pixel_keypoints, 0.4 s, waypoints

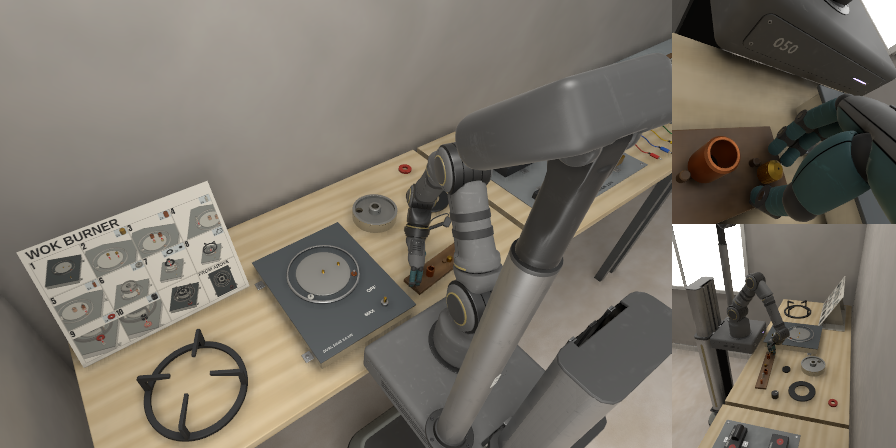R 210 140 1150, 1 70 71, -20 70 -69, 28, tips 13 19 105, 20 59 105, 5 60 105. Base. Camera 938, -1 -71 -71

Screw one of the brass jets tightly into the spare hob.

R583532500578569497576585503t500506500i500495500m500495500 B500500500
